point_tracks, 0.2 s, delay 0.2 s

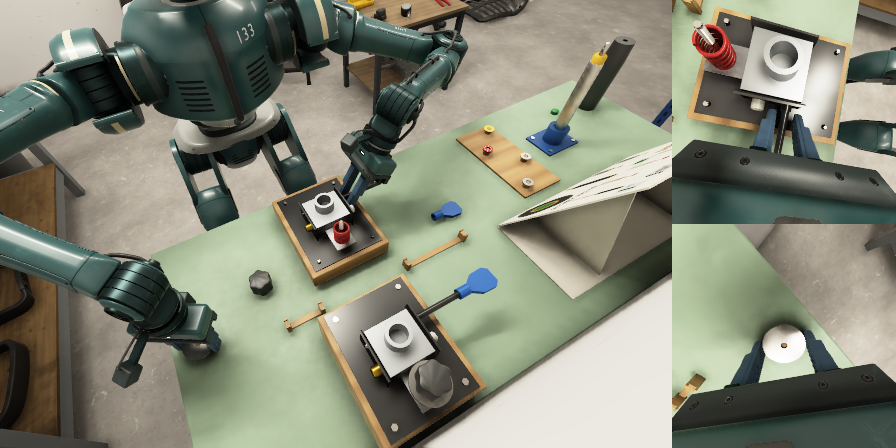R -242 209 592, 5 60 80, -100 -1 6, 55. L 27 -63 726, -39 72 58, -46 -70 55, 23. Base. Camera 606, -5 -60 -80
0: (165.8, 316.2, 0.497)
1: (217.2, 342.8, 0.590)
2: (175.7, 341.7, 0.595)
10: (373.4, 146.2, 0.657)
11: (342.9, 187.3, 0.737)
12: (352.5, 200.3, 0.714)
base: (0.000, 0.000, 0.000)

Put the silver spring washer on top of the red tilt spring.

0: (172.8, 292.4, 0.472)
1: (223.0, 322.8, 0.567)
2: (184.3, 324.2, 0.569)
10: (389.6, 133.2, 0.628)
11: (355.2, 177.3, 0.708)
12: (365.7, 190.5, 0.684)
base: (0.000, 0.000, 0.001)
